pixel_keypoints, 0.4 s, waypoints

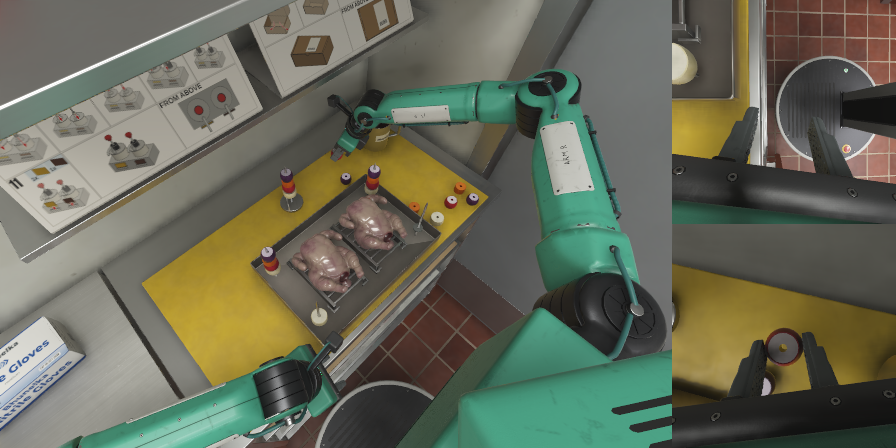R 6 -213 1031, -39 32 86, 40 -79 47, 35. L -9 302 711, 36 26 90, 56 71 -43, 49. Base. Camera 856, 0 -52 -86

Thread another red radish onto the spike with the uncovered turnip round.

R518365412497419409498400410 L469730499 B500500500
